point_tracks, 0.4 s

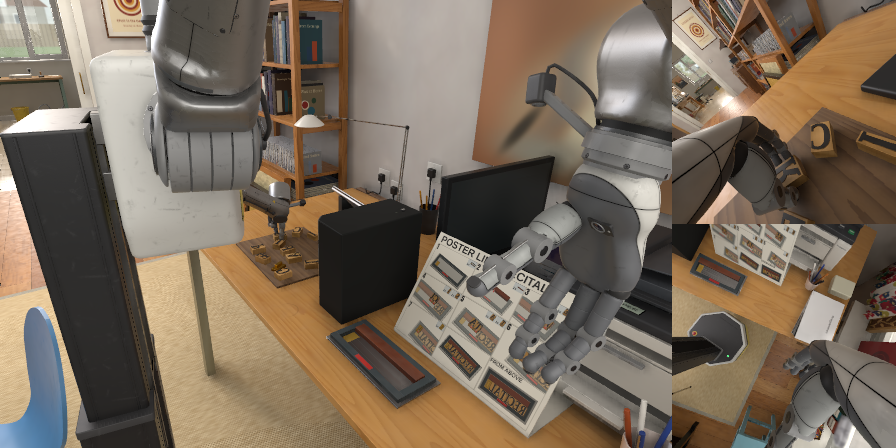R 145 81 372, -74 68 -2, 57 64 52, 104, tips 9 -10 133, 25 112 135, 7 113 135, -11 113 131. L -221 40 1712, 0 92 40, 33 38 -87, 37, tips 14 -24 134, 26 -77 136, 6 -78 135, -11 -43 71. Base. Camera 750, 0 -92 -40
0: (604.7, 222.8, 0.374)
1: (474.7, 275.7, 0.340)
2: (528.0, 351.3, 0.404)
3: (0.009, -0.010, 0.133)
4: (0.025, 0.112, 0.135)
5: (0.007, 0.113, 0.135)
6: (-0.011, 0.113, 0.131)
10: (277.8, 204.8, 1.664)
11: (280.9, 235.9, 1.687)
12: (277.8, 230.2, 1.737)
13: (0.014, -0.024, 0.134)
14: (0.026, -0.077, 0.136)
15: (0.006, -0.078, 0.135)
16: (-0.011, -0.043, 0.071)
base: (0.000, 0.000, 0.000)

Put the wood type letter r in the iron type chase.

0: (605.0, 222.9, 0.374)
1: (474.9, 275.8, 0.340)
2: (528.0, 351.3, 0.404)
10: (277.9, 204.5, 1.664)
11: (280.9, 235.3, 1.691)
12: (278.2, 230.3, 1.734)
13: (0.015, -0.025, 0.134)
14: (0.025, -0.074, 0.136)
15: (0.006, -0.072, 0.136)
